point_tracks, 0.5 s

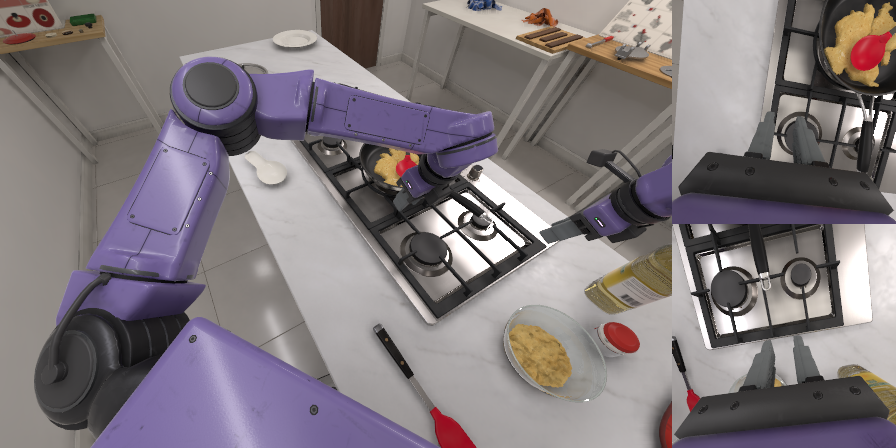R 442 15 523, -14 35 93, 87 -39 28, 28. L 156 -52 575, -15 33 93, 87 -39 28, 28. Base. Head 25 54. Camera 1547, 0 -59 -81
0: (625.1, 206.5, 0.412)
1: (547.2, 235.6, 0.517)
2: (562.4, 225.9, 0.530)
10: (432.7, 171.0, 0.463)
11: (414.2, 195.3, 0.582)
12: (396.7, 203.3, 0.568)
base: (0.000, 0.000, 0.000)
head: (0.435, 0.941)

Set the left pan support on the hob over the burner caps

0: (624.6, 206.3, 0.414)
1: (547.0, 235.2, 0.518)
2: (562.2, 225.6, 0.532)
10: (432.6, 170.8, 0.466)
11: (414.1, 195.1, 0.584)
12: (396.7, 203.0, 0.570)
